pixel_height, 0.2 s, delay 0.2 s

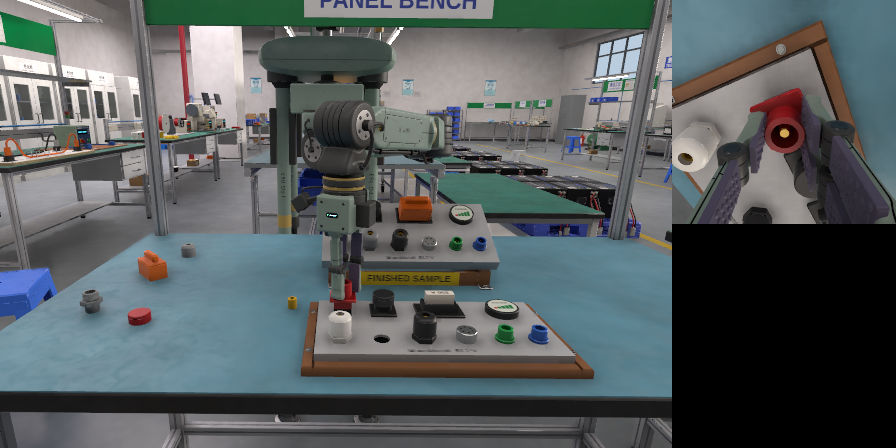R 13 263 620, 0 100 0, 40 0 92, 26. Base. Camera 336, 0 26 97, 100 -1 0

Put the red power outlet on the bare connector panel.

R342294052500500500475 B500500500
